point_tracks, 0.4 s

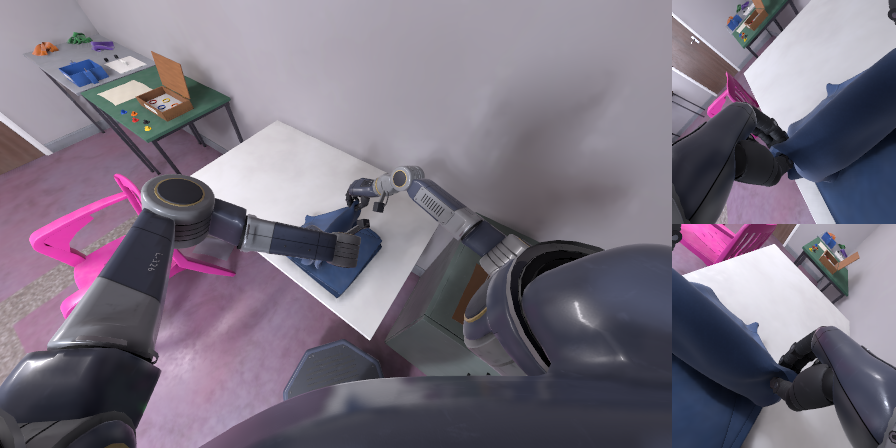R 69 -61 789, -8 50 86, -86 -48 20, 2, tips 19 42 123, 20 61 126, 4 58 125, -13 53 121, -28 55 109. L -65 74 698, -8 50 86, 67 67 -32, 1, tips 16 -44 122, 20 -61 126, 4 -60 125, -13 -54 122, -28 -56 109. Base. Head -15 56. Camera 1581, 0 -56 -83
0: (360.6, 183.3, 0.686)
1: (357.4, 207.0, 0.787)
2: (351.9, 204.1, 0.792)
3: (0.019, 0.042, 0.123)
4: (0.020, 0.061, 0.126)
5: (0.004, 0.058, 0.125)
6: (-0.013, 0.053, 0.121)
7: (-0.028, 0.055, 0.109)
10: (314.1, 228.3, 0.595)
11: (316.4, 249.1, 0.695)
12: (312.1, 244.4, 0.702)
13: (0.016, -0.044, 0.122)
14: (0.020, -0.061, 0.126)
15: (0.004, -0.060, 0.125)
16: (-0.013, -0.054, 0.122)
17: (-0.028, -0.056, 0.109)
base: (0.000, 0.000, 0.000)
head: (-0.262, 0.976)

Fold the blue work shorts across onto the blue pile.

0: (363.8, 186.7, 0.687)
1: (359.5, 209.5, 0.789)
2: (354.5, 206.8, 0.792)
3: (0.019, 0.067, 0.110)
4: (0.020, 0.041, 0.119)
5: (0.005, 0.050, 0.122)
10: (317.6, 232.2, 0.595)
11: (318.8, 252.1, 0.695)
12: (314.6, 247.5, 0.702)
13: (0.019, -0.067, 0.111)
14: (0.020, -0.042, 0.119)
15: (0.004, -0.051, 0.121)
16: (-0.013, -0.055, 0.122)
17: (-0.028, -0.057, 0.109)
